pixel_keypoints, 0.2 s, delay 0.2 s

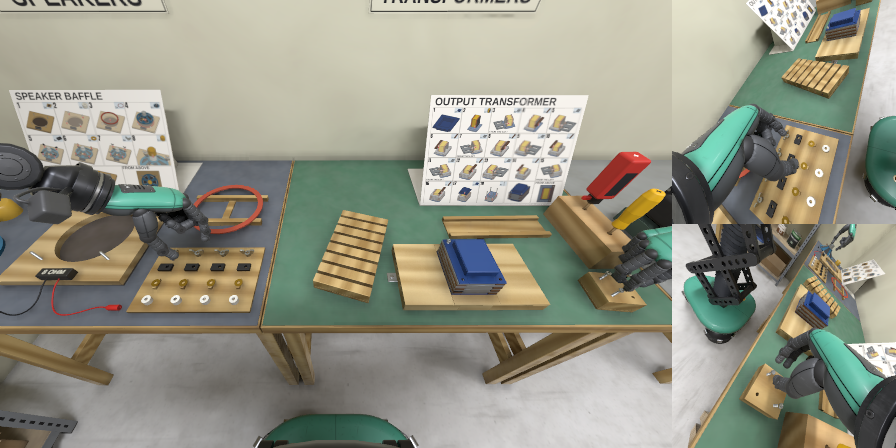R 577 112 479, 0 68 73, -100 0 0, 18, tips 15 31 125, 24 63 126, 6 64 125, -10 40 66, -22 39 60. L -265 35 448, 12 76 64, -70 52 -49, 26, tips 15 -18 125, 15 -75 126, 6 -43 74, -10 -40 66, -22 -39 60. Base. Head 0 42. Camera 517, 0 -68 -73

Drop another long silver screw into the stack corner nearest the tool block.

R857529507807586506784586506t500500500i500500500r500500500l500500500 L313442501342538503364518498t500500500i500500500m500500500r500500500l500500500 B500500500
